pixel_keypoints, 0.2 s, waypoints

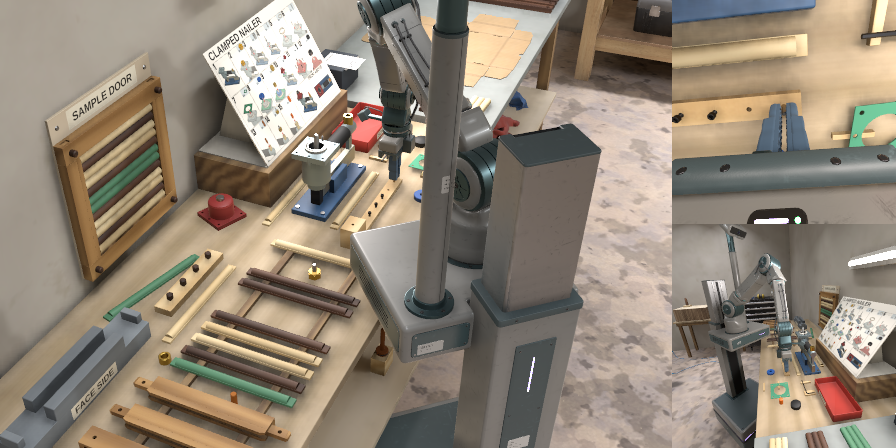R 145 -125 2100, 1 80 59, 42 -54 73, 3. Base. Camera 1179, -1 -81 -59

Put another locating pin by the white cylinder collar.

R559351495556417496559412494 B500500500
